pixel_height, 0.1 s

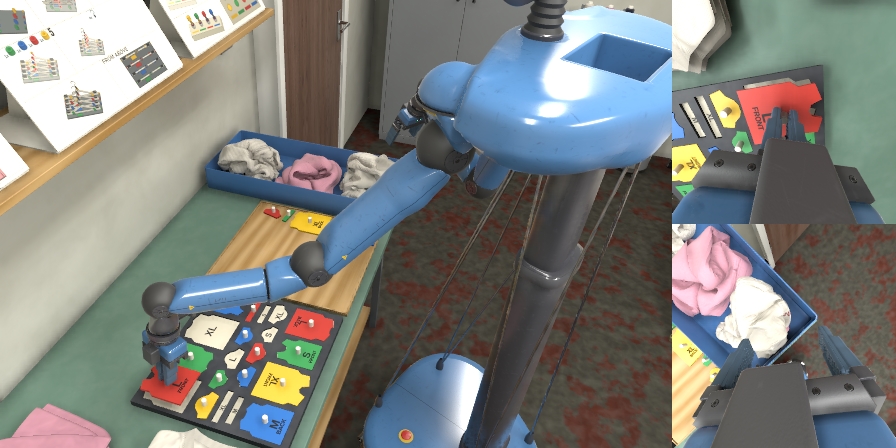R 238 878 1603, -26 91 34, 80 0 60, 94. L -355 1039 761, -8 99 -10, -79 0 62, 11. Base. Camera 1105, 2 62 79, 100 -2 0

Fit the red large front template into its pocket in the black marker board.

R401135227 L167376061500500500489
